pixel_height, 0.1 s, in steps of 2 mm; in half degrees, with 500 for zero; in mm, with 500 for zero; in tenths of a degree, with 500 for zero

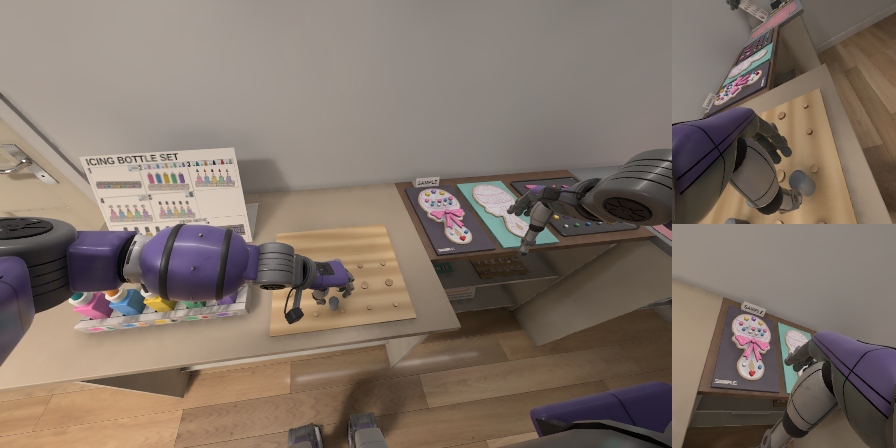R 394 367 312, 0 100 0, 34 0 94, 96, tips 15 -12 123, 21 106 124, 4 106 125, -13 107 122. L -6 534 234, 0 100 0, -89 0 -45, 41, tips 15 -19 124, 24 -75 125, 6 -75 125, -10 -40 66. Base. Camera 1429, 0 75 66, 100 0 0

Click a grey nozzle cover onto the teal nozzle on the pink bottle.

R518227531t500500500 L332297442500500500501t500500500m500500500r500500500
